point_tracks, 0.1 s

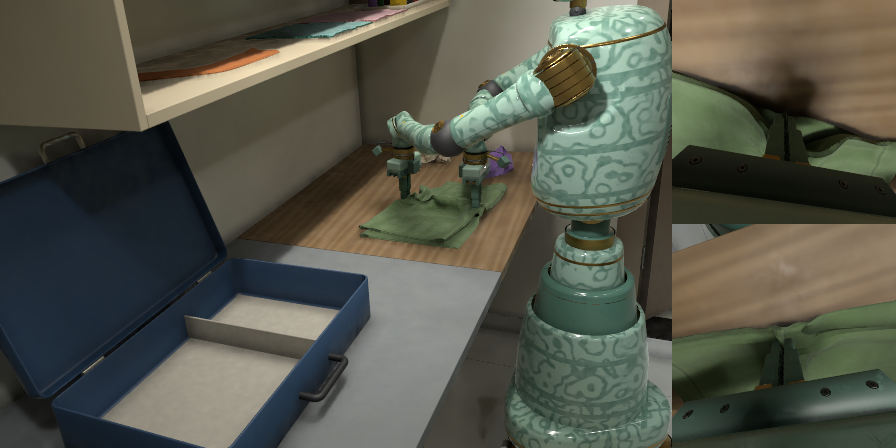R 397 -60 1844, 9 92 39, -45 39 -80, 4. L 208 -87 1953, 8 91 40, 65 -35 67, 3. Base. Camera 748, -9 -92 -39
0: (475.1, 161.3, 1.798)
1: (476.7, 200.2, 1.854)
2: (474.4, 203.3, 1.835)
10: (402.8, 155.7, 1.905)
11: (406.6, 192.7, 1.961)
12: (402.2, 195.2, 1.946)
base: (0.000, 0.000, 0.000)

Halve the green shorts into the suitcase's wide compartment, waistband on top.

0: (475.0, 161.4, 1.798)
1: (476.5, 200.5, 1.853)
2: (474.5, 203.1, 1.837)
10: (402.6, 155.1, 1.905)
11: (406.2, 192.4, 1.960)
12: (402.3, 194.5, 1.946)
